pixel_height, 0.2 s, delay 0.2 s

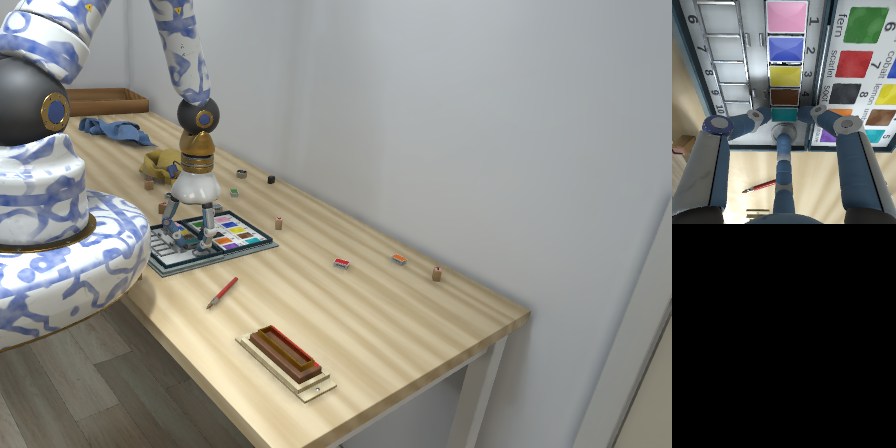R -219 492 973, 0 100 -1, 97 0 23, 33, tips 0 -25 147, 22 13 147, -20 11 145. Base. Camera 517, 5 40 92, 99 -12 0

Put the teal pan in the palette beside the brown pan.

R194240025500500500506t500497500i502501500m498501500 B500500500
